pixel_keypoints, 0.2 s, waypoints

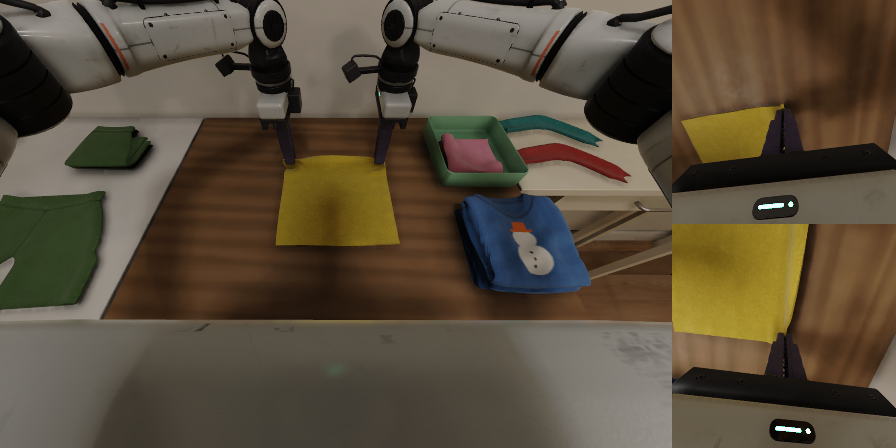R 108 -167 556, 0 56 83, 1 -83 56, 3. L -113 -164 554, 0 55 83, 1 -83 55, 3. Base. Head 0 58. Camera 422, 0 -53 -85

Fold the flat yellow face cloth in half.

R554327472544401485543395477 L442327472453395475452401483
